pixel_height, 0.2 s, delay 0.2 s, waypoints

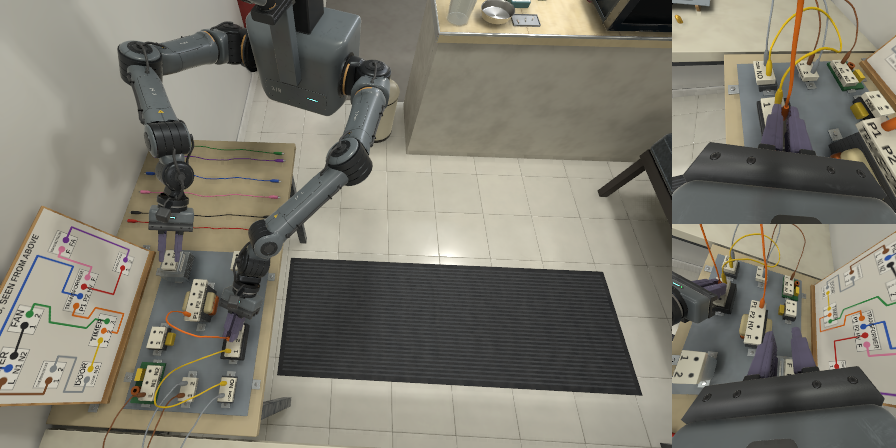R -424 767 288, -20 64 -74, -89 -43 -14, 23. L -288 910 118, -33 53 -78, -92 -1 39, 10. Base. Camera 986, -1 90 44, 100 1 0

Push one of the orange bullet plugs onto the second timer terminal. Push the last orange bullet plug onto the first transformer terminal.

R169254217500500500500 L232333060502500499490 B500500500
